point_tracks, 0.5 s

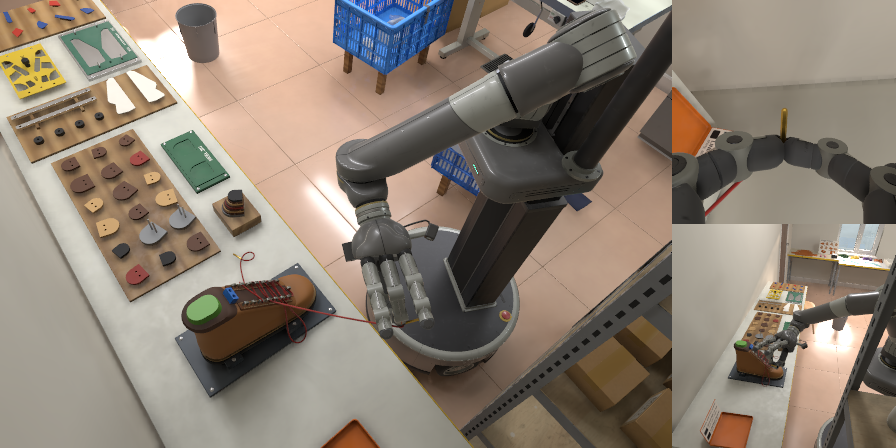R 107 163 799, 22 95 -22, -7 -21 -98, 0, tips 0 -11 158, 30 101 173, 0 8 160, -30 100 174. Base. Camera 1128, 5 -57 -82
0: (382.1, 252.1, 0.825)
1: (399.7, 322.4, 0.809)
2: (400.5, 322.3, 0.789)
3: (0.000, -0.011, 0.158)
4: (0.030, 0.101, 0.173)
5: (0.000, 0.008, 0.160)
6: (-0.030, 0.100, 0.174)
base: (0.000, 0.000, 0.000)

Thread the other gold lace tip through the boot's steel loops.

0: (407.6, 254.8, 0.718)
1: (450.6, 324.3, 0.653)
2: (444.7, 321.3, 0.638)
3: (0.000, -0.009, 0.157)
4: (0.030, 0.100, 0.174)
5: (0.000, 0.005, 0.158)
